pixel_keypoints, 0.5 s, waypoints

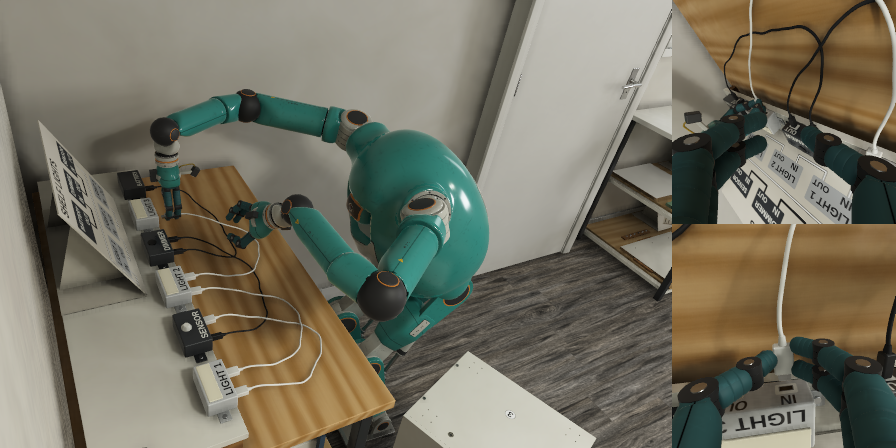R -453 -32 1534, -8 86 50, 46 48 -75, 11, tips 0 -14 144, 12 13 146, -12 13 146. L -255 8 1392, -73 16 67, -7 95 -30, 29, tips 0 23 145, 12 -23 147, -12 -23 147. Base. Camera 985, 13 -81 -57

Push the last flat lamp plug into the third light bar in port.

R329424497332481496333486501t500539473i500463476m500464477 L428491500396519499398487501t500500500i500500500m500500500 B500500500
